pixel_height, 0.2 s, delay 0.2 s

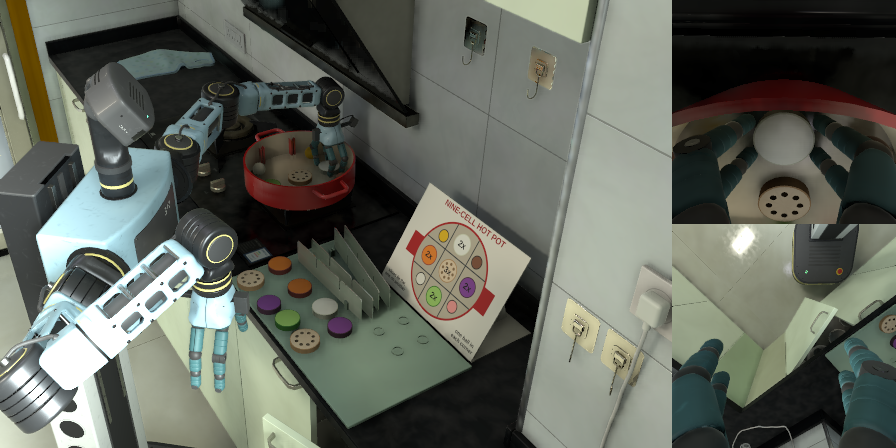R -183 874 893, 0 100 0, 17 0 98, 112, tips 19 -66 131, 19 66 131, -19 66 131, -19 -66 131. L -21 1124 1875, 0 100 0, 52 0 -85, 54, tips 19 35 131, 19 -35 131, -19 -35 131, -19 35 131. Base. Camera 1213, 0 58 82, 100 0 0

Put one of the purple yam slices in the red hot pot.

R219350339t500500500i500500500m500500500r500500500 L328161098500500500503t500502500i500499500m500499500r500502500 B500500500
